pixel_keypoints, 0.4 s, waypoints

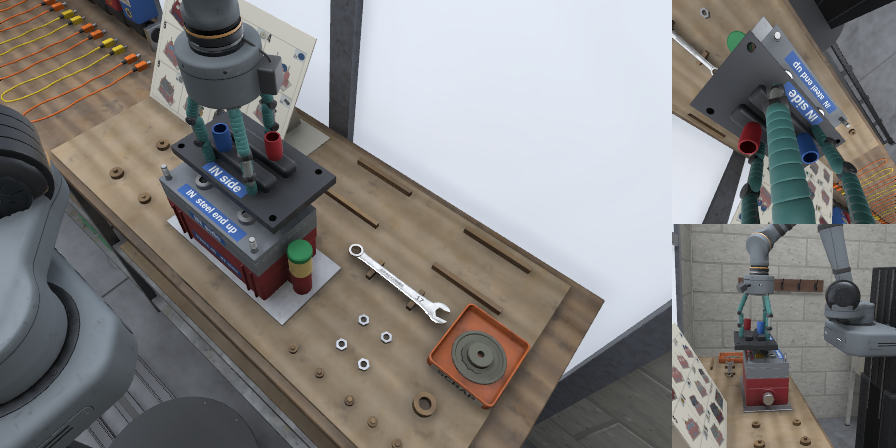R -140 -95 666, -1 58 81, -67 60 -44, 95. Base. Camera 1560, 2 -59 -81

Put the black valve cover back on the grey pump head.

R369324483413391484359449488 B500500500
